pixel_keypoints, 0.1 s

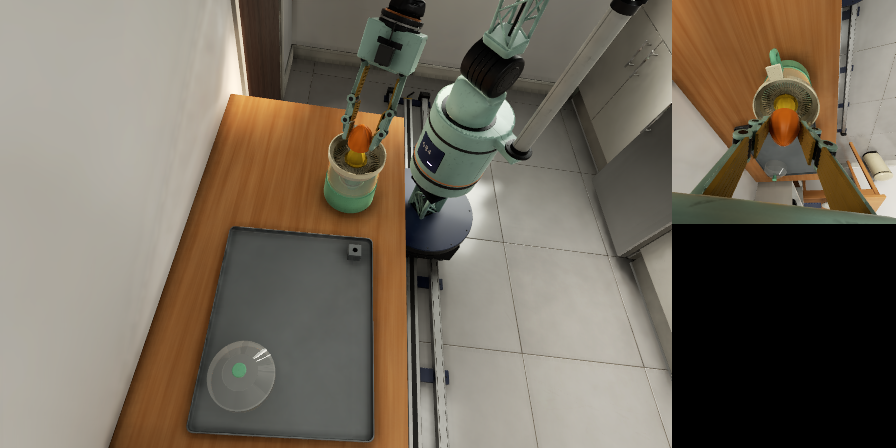R 63 -216 919, -28 79 55, 90 42 -14, 56. Base. Camera 903, 10 -52 -85

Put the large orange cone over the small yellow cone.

R541295511512359509537376509 B500500500
